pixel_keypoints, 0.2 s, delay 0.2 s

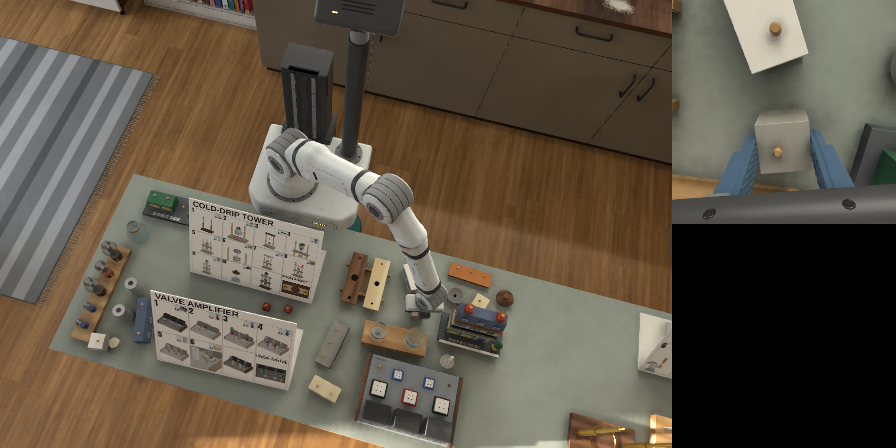R 264 274 1713, -3 33 94, 100 2 3, 43. Base. Camera 2474, 3 -40 -92

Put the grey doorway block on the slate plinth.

R590604458574615461591617460 B500500500
